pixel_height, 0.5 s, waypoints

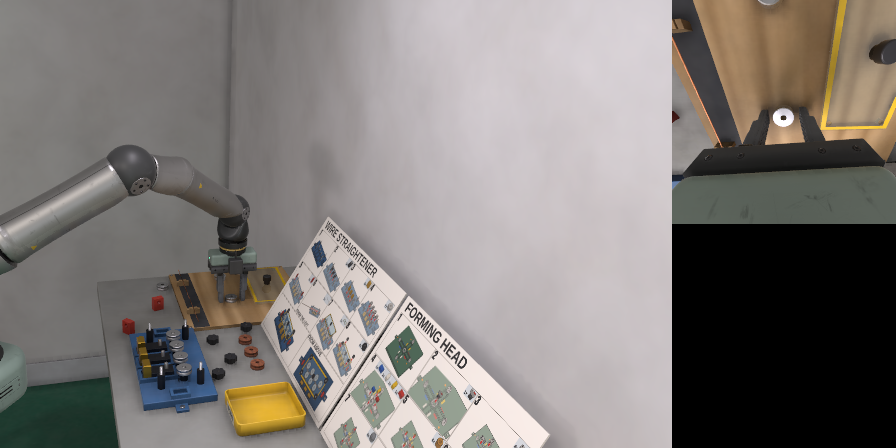R -204 795 1656, 0 100 0, 94 0 34, 43. Base. Camera 807, 2 33 94, 100 -7 0

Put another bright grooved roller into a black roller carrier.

R230295013500500500472 B500500500
